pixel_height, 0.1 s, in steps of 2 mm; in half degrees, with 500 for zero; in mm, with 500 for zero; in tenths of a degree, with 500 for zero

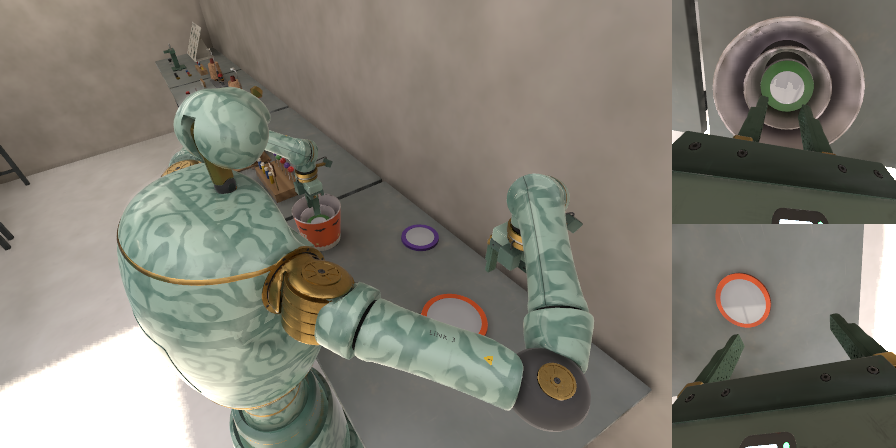R 283 588 477, 1 100 -1, 44 -1 -90, 110. L -160 722 970, 0 100 1, 47 1 -88, 40. Base. Camera 1621, -7 63 77, 99 12 0

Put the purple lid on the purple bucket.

R513283516 L313200463500500500500 B500500500
